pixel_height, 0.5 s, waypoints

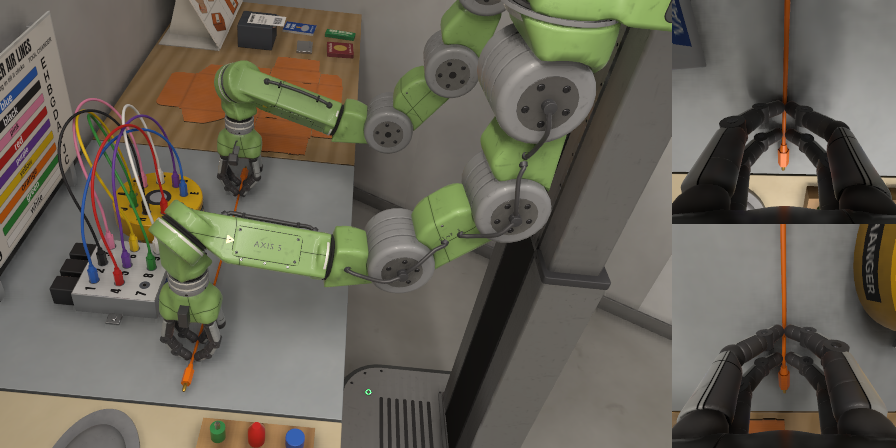R -143 823 1085, 0 100 0, -100 0 2, 0, tips 19 -7 148, 18 8 148, -18 8 148, -18 -10 148. L -165 823 639, 0 100 1, 100 0 -5, 0, tips 18 8 147, 18 -7 147, -18 -9 147, -18 9 147. Base. Camera 839, 6 64 76, 100 -9 0

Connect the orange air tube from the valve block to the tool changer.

R239182023500500499500t500520490i500474486m500474486r500526487 L194341023500500499500t500493498i500508498m500508499r500490499
